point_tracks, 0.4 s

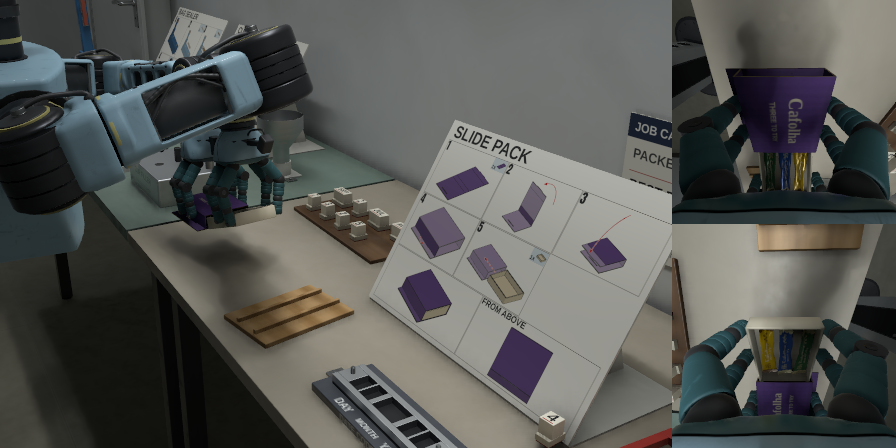R -143 -22 1264, 10 97 23, -79 21 -57, 71, tips 19 -43 131, 19 45 131, -19 45 131, -19 -43 132. L -216 -37 1362, 6 95 29, 82 -21 53, 79, tips 19 47 131, 19 -48 131, -19 -47 131, -19 48 131. Base. Camera 1337, 0 -93 -37
0: (237.9, 136.1, 1.237)
1: (270.9, 203.9, 1.290)
2: (222.7, 215.4, 1.237)
3: (0.019, -0.043, 0.131)
4: (0.019, 0.045, 0.131)
5: (-0.019, 0.045, 0.131)
6: (-0.019, -0.043, 0.132)
10: (204.0, 134.3, 1.326)
11: (236.5, 196.5, 1.388)
12: (185.2, 207.7, 1.335)
13: (0.019, 0.047, 0.131)
14: (0.019, -0.048, 0.131)
15: (-0.019, -0.047, 0.131)
16: (-0.019, 0.048, 0.131)
base: (0.000, 0.000, 0.000)

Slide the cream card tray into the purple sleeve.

0: (241.4, 141.5, 1.221)
1: (264.8, 208.7, 1.284)
2: (223.5, 218.2, 1.242)
3: (0.019, -0.036, 0.131)
4: (0.019, 0.034, 0.131)
5: (-0.019, 0.034, 0.131)
6: (-0.019, -0.034, 0.131)
10: (203.8, 134.4, 1.326)
11: (232.6, 197.5, 1.383)
12: (188.9, 206.9, 1.339)
13: (0.019, 0.040, 0.131)
14: (0.019, -0.036, 0.131)
15: (-0.019, -0.037, 0.131)
16: (-0.019, 0.036, 0.131)
